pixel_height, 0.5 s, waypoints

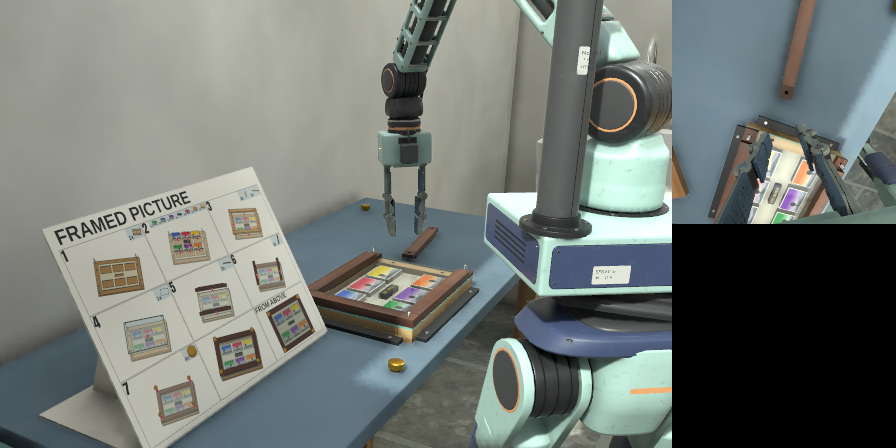R 146 422 1403, 5 100 -5, 99 -5 12, 40. Base. Camera 516, 1 29 96, 100 -2 0

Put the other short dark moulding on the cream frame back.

R419212080506550505500 B500500500
